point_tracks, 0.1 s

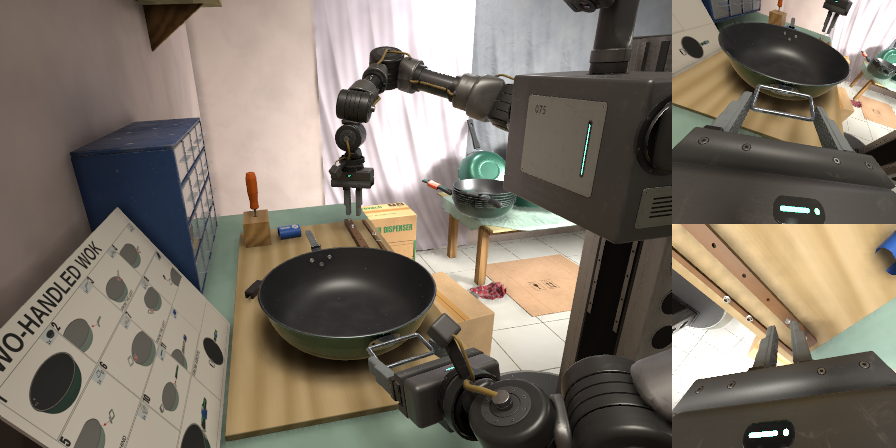R 50 -38 1165, 5 93 36, -94 -8 33, 18. L 97 181 564, -33 -4 94, 93 -17 32, 85. Base. Camera 475, -5 -93 -36
0: (351.1, 167.9, 1.122)
1: (359.1, 210.1, 1.159)
2: (346.1, 209.2, 1.171)
10: (460.4, 393.4, 0.450)
11: (438.9, 345.7, 0.580)
12: (371.4, 366.8, 0.547)
base: (0.000, 0.000, 0.000)

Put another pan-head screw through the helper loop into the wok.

0: (351.1, 168.7, 1.131)
1: (359.0, 210.5, 1.169)
2: (346.1, 209.6, 1.181)
10: (460.5, 394.0, 0.450)
11: (435.9, 347.0, 0.578)
12: (374.8, 366.2, 0.548)
